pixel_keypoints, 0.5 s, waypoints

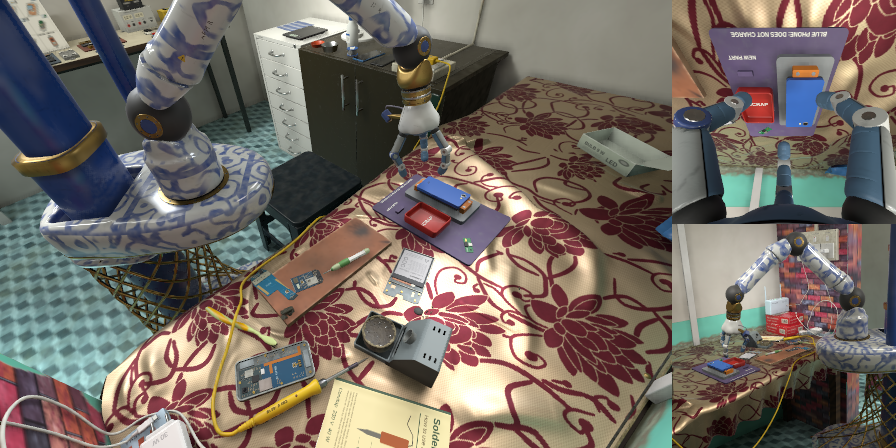R 207 -140 724, 24 80 55, 95 -31 4, 81, tips 0 -49 147, 42 24 147, -42 24 147. Base. Camera 541, -6 -70 -71

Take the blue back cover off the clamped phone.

R604346506586430504628408504t500500500i500500500m500500500 B500500500
